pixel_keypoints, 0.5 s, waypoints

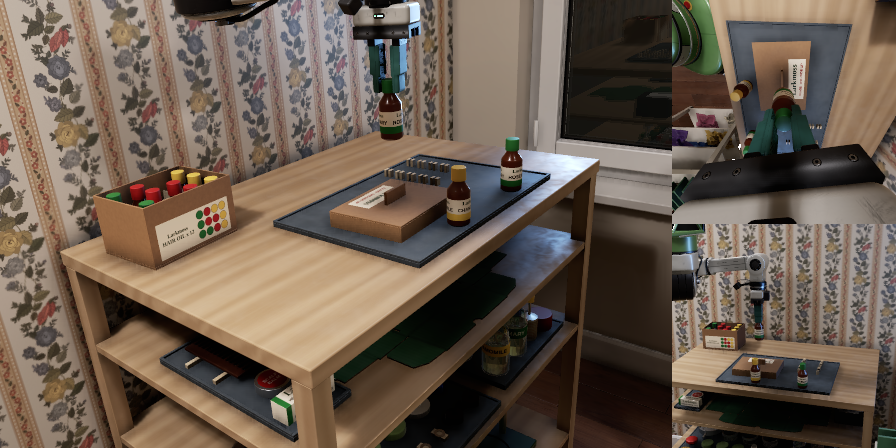R 86 -226 995, 8 92 38, -87 -12 47, 23. Base. Camera 412, -8 -92 -38

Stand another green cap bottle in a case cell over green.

R423192470438311477428310466 B500500500
